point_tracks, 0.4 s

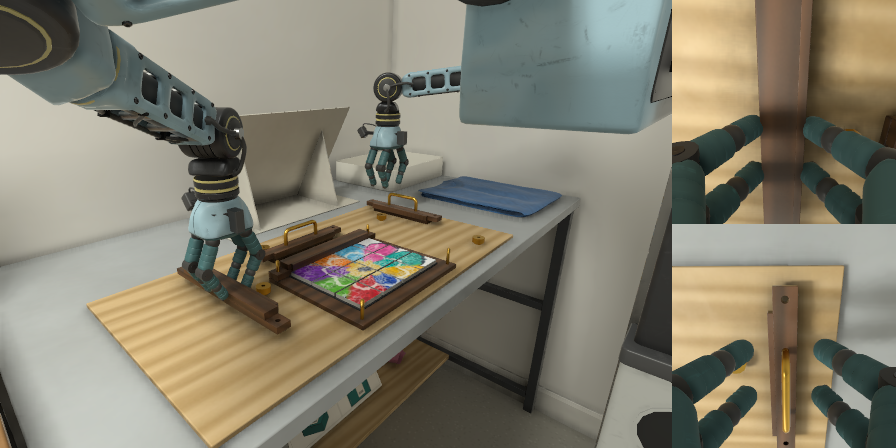R 127 -113 1006, 1 94 34, 69 -25 68, 39, tips 19 -28 131, 19 28 131, -19 28 131, -19 -28 131. L -163 87 599, 1 94 34, 67 -26 70, 24, tips 18 19 130, 19 -21 131, -19 -21 131, -19 19 131. Base. Camera 332, -1 -94 -34
0: (386.6, 130.2, 0.965)
1: (378.1, 180.6, 0.986)
2: (392.1, 176.4, 1.026)
3: (0.019, -0.028, 0.131)
4: (0.019, 0.028, 0.131)
5: (-0.019, 0.028, 0.131)
6: (-0.019, -0.028, 0.131)
10: (218.1, 204.7, 0.558)
11: (239.0, 275.7, 0.614)
12: (214.1, 286.1, 0.584)
13: (0.018, 0.019, 0.130)
14: (0.019, -0.021, 0.131)
15: (-0.019, -0.021, 0.131)
16: (-0.019, 0.019, 0.131)
base: (0.000, 0.000, 0.000)

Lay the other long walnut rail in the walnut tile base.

0: (386.8, 130.1, 0.965)
1: (378.2, 180.5, 0.986)
2: (392.3, 176.4, 1.026)
10: (274.6, 179.0, 0.554)
11: (284.1, 253.4, 0.608)
12: (275.2, 261.3, 0.582)
13: (0.018, 0.005, 0.125)
14: (0.019, 0.001, 0.122)
15: (-0.019, 0.000, 0.122)
16: (-0.019, -0.002, 0.121)
